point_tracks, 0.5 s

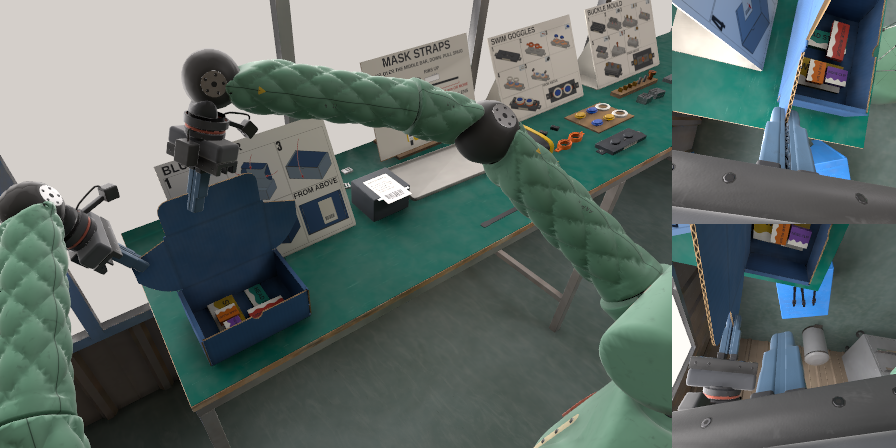R -237 -34 768, -24 89 38, 84 38 -37, 0. L -369 74 854, 47 46 75, 54 53 -66, 2. Base. Camera 782, -4 -76 -64
0: (203.6, 134.4, 0.721)
1: (190.5, 200.8, 0.771)
2: (199.1, 205.1, 0.764)
10: (82.3, 234.3, 0.763)
11: (140.4, 265.9, 0.847)
12: (137.5, 259.1, 0.861)
base: (0.000, 0.000, 0.000)

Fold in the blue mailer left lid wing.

0: (180.8, 116.4, 0.753)
1: (161.7, 178.2, 0.802)
2: (165.8, 183.4, 0.790)
10: (83.7, 235.3, 0.766)
11: (141.4, 266.5, 0.850)
12: (138.7, 260.3, 0.863)
